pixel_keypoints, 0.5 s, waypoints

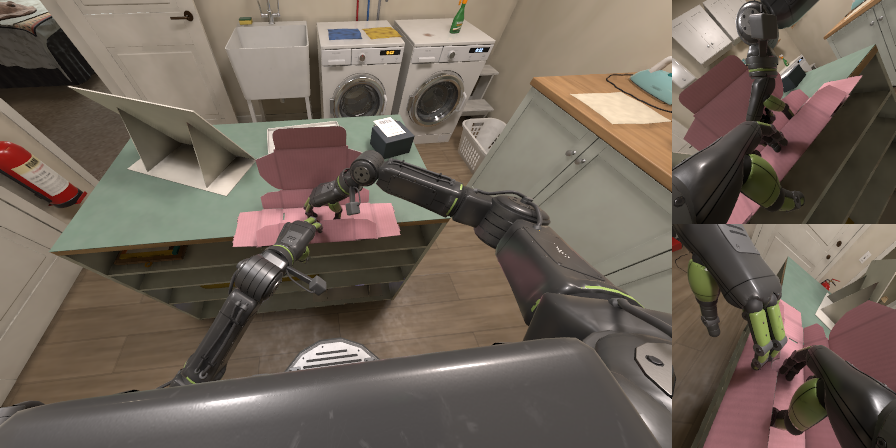R -34 -18 668, 0 57 82, -99 -14 10, 49, tips 15 15 124, 23 81 125, 6 77 125, -10 41 60, -21 40 54. L -67 54 607, 12 26 96, -32 92 -21, 69, tips 15 -4 125, 24 -89 125, 6 -87 126, -10 -40 66, -21 -39 59. Base. Head -6 55. Camera 1402, 0 -58 -82

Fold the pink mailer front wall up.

R487454519498497516479493515t500502500i500498500m500501500r500500503l500500502 L451524396460567413471510422t500500500i500500500m499483500r500500499l500500500 B500500500
